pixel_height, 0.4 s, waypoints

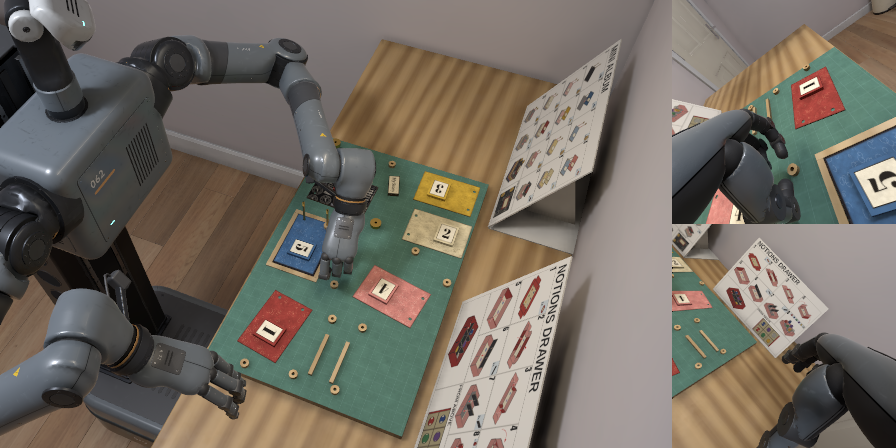R -197 900 367, 0 100 1, 99 0 -13, 96, tips 17 -13 122, 29 106 123, 6 107 125, -18 107 121. L 0 1140 723, -1 100 2, 19 -2 98, 13, tips 17 -26 107, 26 -67 109, 6 -44 75, -13 -40 67. Base. Camera 1205, 0 81 59, 100 0 0

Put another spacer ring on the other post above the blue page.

R197383305t500500500 L335282034499500499500t500500500i500500500m500501499r500499499 B500500500
